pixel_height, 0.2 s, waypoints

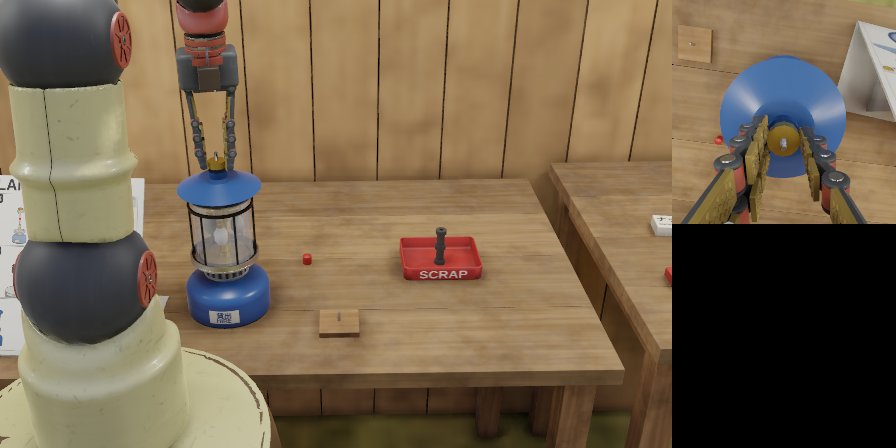R -206 526 1205, 0 100 0, -98 0 -19, 28. Base. Camera 825, -1 48 88, 100 1 0

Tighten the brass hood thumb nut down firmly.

R215154299500499500515
